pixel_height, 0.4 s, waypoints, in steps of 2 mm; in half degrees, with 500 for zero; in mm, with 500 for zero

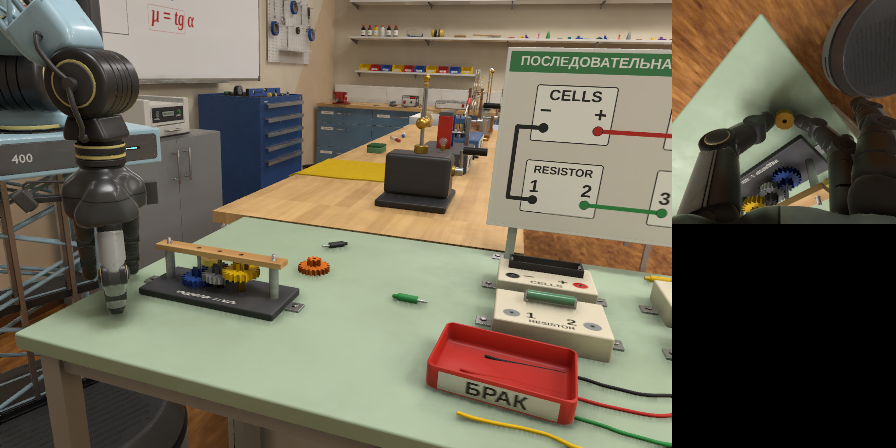R -298 302 638, -1 100 0, -44 -1 90, 24, tips 0 -24 176, 30 95 176, 0 23 179, -30 96 176. Camera 1148, 1 29 96, 100 -3 0

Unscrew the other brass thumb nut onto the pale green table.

R113276432500503500505t500497500i500501500m500503500r500501500
